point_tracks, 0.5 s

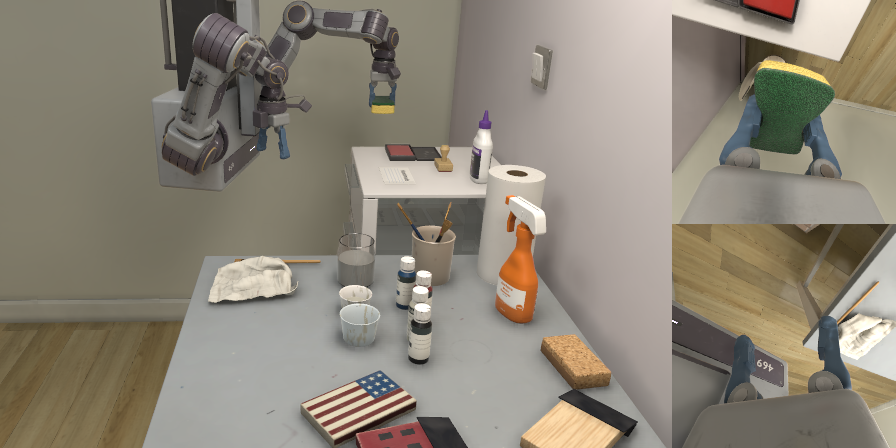R -148 -174 1454, -2 92 40, 70 30 -66, 72. L 133 -351 1786, -2 92 40, -100 -1 -3, 42. Base. Camera 1381, 2 -92 -40
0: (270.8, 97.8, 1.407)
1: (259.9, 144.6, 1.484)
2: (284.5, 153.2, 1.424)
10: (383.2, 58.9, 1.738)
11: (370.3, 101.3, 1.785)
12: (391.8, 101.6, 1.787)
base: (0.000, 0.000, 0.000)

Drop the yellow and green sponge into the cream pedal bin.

0: (270.9, 97.8, 1.406)
1: (260.0, 144.7, 1.484)
2: (284.6, 153.2, 1.423)
10: (383.3, 58.9, 1.738)
11: (370.7, 101.3, 1.785)
12: (391.6, 101.7, 1.786)
base: (-0.026, 0.102, 0.009)
